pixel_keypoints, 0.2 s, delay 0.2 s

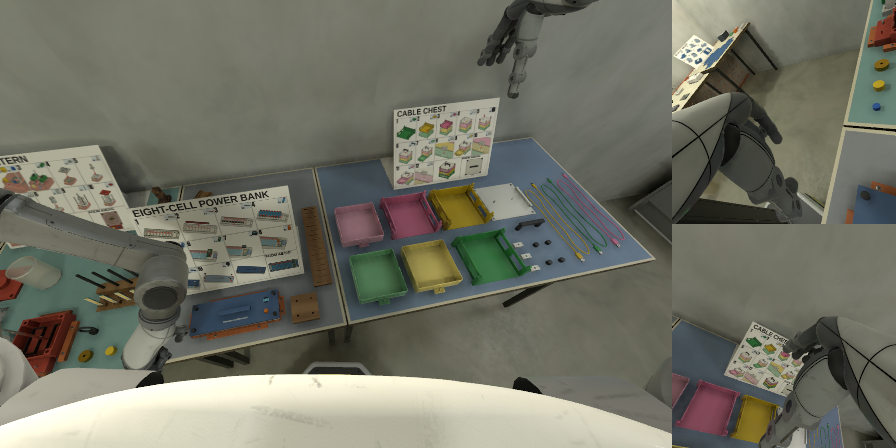R 301 -281 472, 0 57 82, 1 -82 57, 104, tips 9 -10 133, 25 112 135, 6 113 135, -11 113 131. L -382 289 575, 0 57 82, 56 -68 47, 30, tips 14 -18 123, 16 -83 124, 7 -47 80, -11 -43 71. Base. Camera 784, 0 -57 -82

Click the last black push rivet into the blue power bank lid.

done
